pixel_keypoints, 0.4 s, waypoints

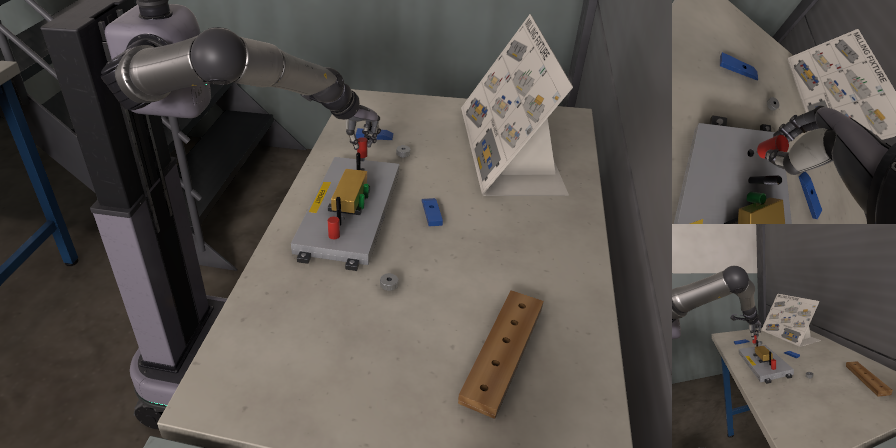R 60 -185 1418, 4 79 61, 82 -37 44, 16, tips 13 25 104, 19 54 106, 4 53 105, -9 36 46. Base. Camera 1700, -4 -79 -61

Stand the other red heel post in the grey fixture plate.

R524316507522390509528385504t501526490i498483494m500487494r500500500 B500500500
